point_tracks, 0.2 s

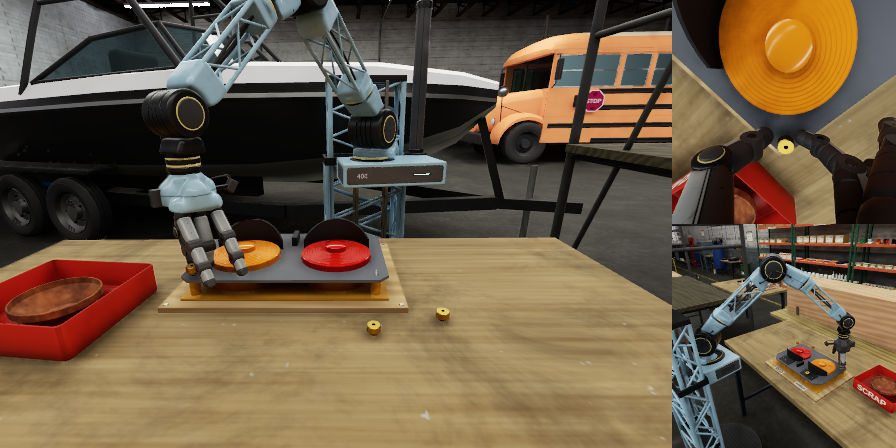R -276 71 670, 1 95 31, 70 21 -69, 28, tips 0 -27 176, 30 120 161, 0 24 178, -30 119 162. Base. Camera 341, -1 -95 -31
0: (188.3, 200.4, 0.633)
1: (192.2, 255.4, 0.686)
2: (202.0, 262.1, 0.654)
3: (0.000, -0.027, 0.176)
4: (0.030, 0.120, 0.161)
5: (0.000, 0.024, 0.178)
6: (-0.030, 0.119, 0.162)
base: (0.000, 0.000, 0.000)

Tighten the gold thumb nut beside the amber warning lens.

0: (186.7, 197.9, 0.649)
1: (190.0, 252.0, 0.701)
2: (200.5, 258.3, 0.669)
3: (0.000, -0.028, 0.176)
4: (0.030, 0.124, 0.157)
6: (-0.030, 0.124, 0.157)
